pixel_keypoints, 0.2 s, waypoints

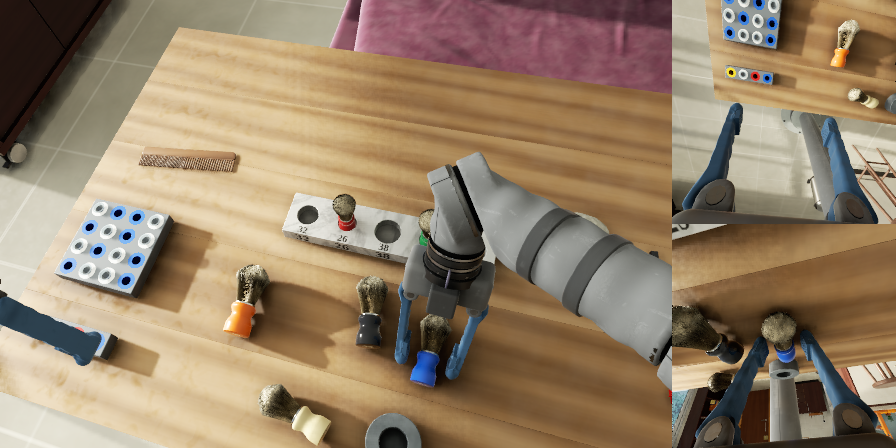R 124 176 684, -6 82 57, 95 23 -23, 52. L -322 112 540, 10 47 88, 95 21 -22, 124. Camera 718, -10 -47 -88

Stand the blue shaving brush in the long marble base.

R607596500579689494602700507 L124596500
